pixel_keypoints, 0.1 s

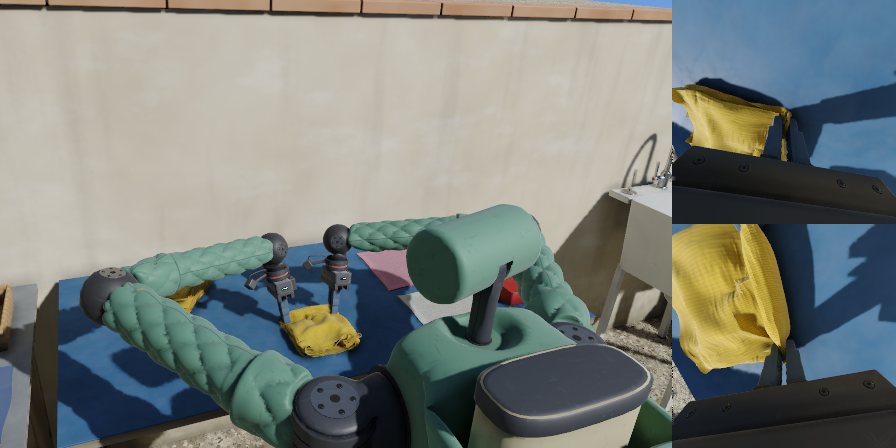R -9 249 1663, -7 99 15, -39 -17 91, 7. L -143 266 1607, 16 96 24, -39 -17 91, 7. Base. Camera 1736, 5 -91 -41

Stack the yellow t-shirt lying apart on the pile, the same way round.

R500559494498620497495617492 L441573493449630492450634497 B500500500
